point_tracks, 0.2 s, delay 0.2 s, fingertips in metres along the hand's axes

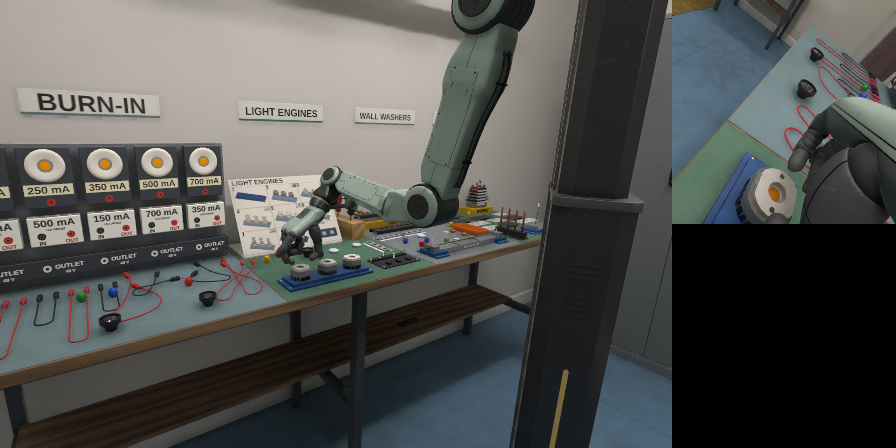R -99 113 1086, -2 98 21, -83 10 -54, 28, tips 22 23 128, 22 89 130, 8 52 89, -13 48 79. Base. Camera 1233, 2 -97 -24
0: (300.6, 221.4, 1.061)
1: (307.8, 261.1, 1.099)
2: (293.0, 263.7, 1.072)
3 thumb: (0.022, 0.023, 0.128)
4 index: (0.022, 0.089, 0.130)
5 middle: (0.008, 0.052, 0.089)
6 ring: (-0.013, 0.048, 0.079)
base: (0.000, 0.000, 0.000)

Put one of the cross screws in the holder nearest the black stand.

0: (323.8, 208.3, 1.101)
1: (326.6, 247.8, 1.130)
2: (317.7, 248.4, 1.119)
3 thumb: (0.022, 0.037, 0.128)
4 index: (0.023, 0.075, 0.130)
